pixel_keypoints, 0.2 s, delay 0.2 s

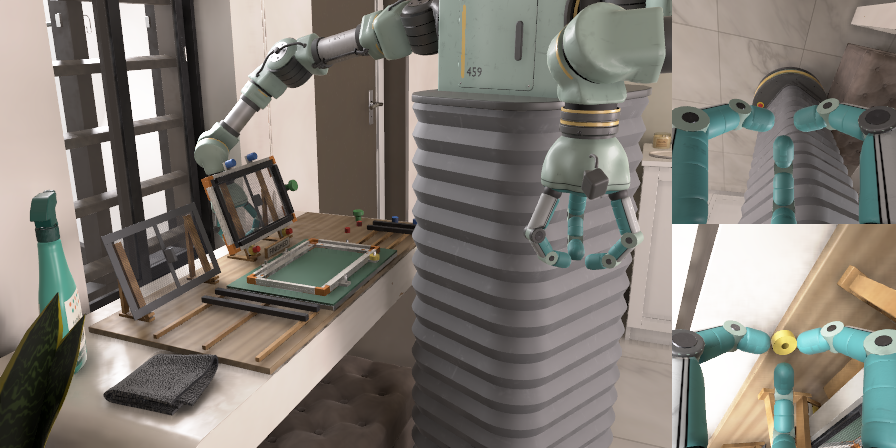R -233 45 1571, 27 94 21, 86 -14 -49, 26, tips 0 -21 132, 18 10 133, -18 11 132. L 276 46 724, 3 96 28, -97 10 -24, 19, tips 0 18 133, 15 -9 133, -15 -9 132. Base. Camera 504, -3 -96 -28

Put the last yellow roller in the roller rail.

R392463501399533502415529500t500500500i500500500m500500500 L747405500721561499754556501t500501500i500500500m500500500 B500500500
